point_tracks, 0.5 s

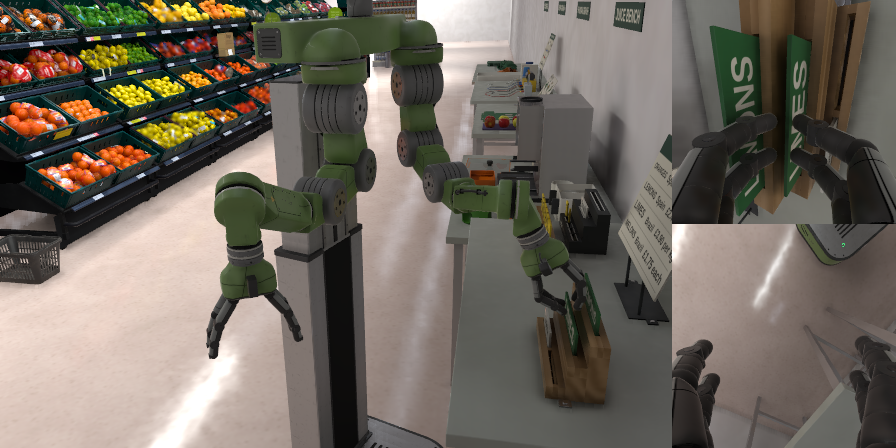R -143 199 1042, 4 94 34, 95 -14 27, 126, tips 18 -74 147, 18 74 147, -18 74 147, -18 -74 147. L 483 163 1236, 51 84 18, -82 42 39, 13, tips 18 15 147, 18 -14 147, -18 -14 146, -18 14 147. Base. Camera 1601, -4 -94 -34
0: (246.9, 274.3, 1.001)
1: (211.3, 344.9, 1.022)
2: (294.0, 328.7, 1.061)
3: (0.018, -0.074, 0.147)
4: (0.018, 0.074, 0.147)
5: (-0.018, 0.074, 0.147)
6: (-0.018, -0.074, 0.147)
10: (541.5, 253.5, 1.215)
11: (559.5, 304.4, 1.243)
12: (575.2, 298.5, 1.230)
13: (0.018, 0.015, 0.147)
14: (0.018, -0.014, 0.147)
15: (-0.018, -0.014, 0.146)
16: (-0.018, 0.014, 0.147)
base: (0.000, 0.000, 0.000)

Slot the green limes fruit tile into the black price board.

0: (247.0, 274.3, 1.001)
1: (211.4, 344.9, 1.022)
2: (294.1, 328.8, 1.061)
10: (542.4, 253.4, 1.215)
11: (560.5, 304.3, 1.243)
12: (576.1, 298.5, 1.231)
13: (0.018, 0.014, 0.146)
14: (0.018, -0.015, 0.147)
15: (-0.018, -0.015, 0.147)
